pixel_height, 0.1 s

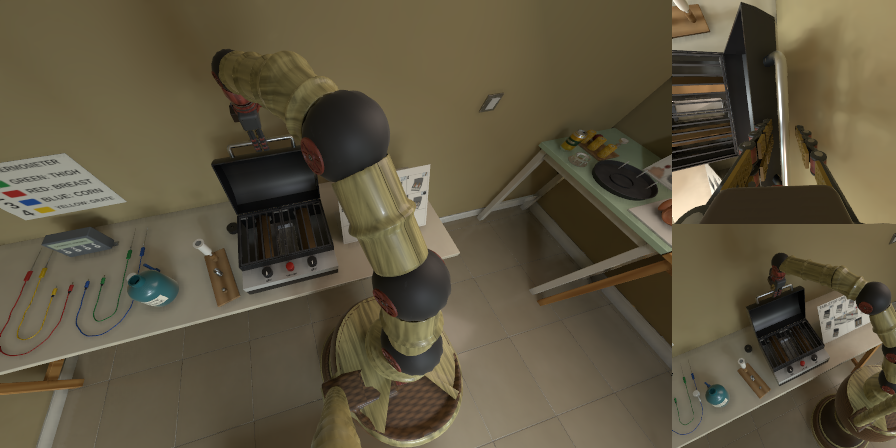R -261 508 662, -9 94 34, -24 -35 91, 36. Base. Camera 942, 0 85 53, 100 0 0

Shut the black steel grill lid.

R260140433500500500464 B500500500
